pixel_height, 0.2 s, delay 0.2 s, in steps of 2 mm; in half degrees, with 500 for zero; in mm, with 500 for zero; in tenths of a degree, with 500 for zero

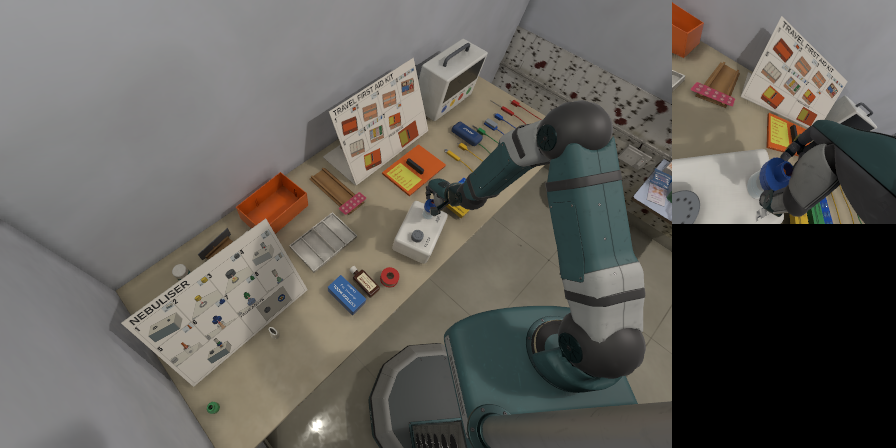R 313 960 625, 0 100 0, -21 0 98, 31, tips 16 15 124, 15 77 125, 6 43 73. Base. Camera 1904, 1 87 50, 100 -1 0

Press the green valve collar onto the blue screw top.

R431203472500500500511t499494500i500509500m500500500 B500500500
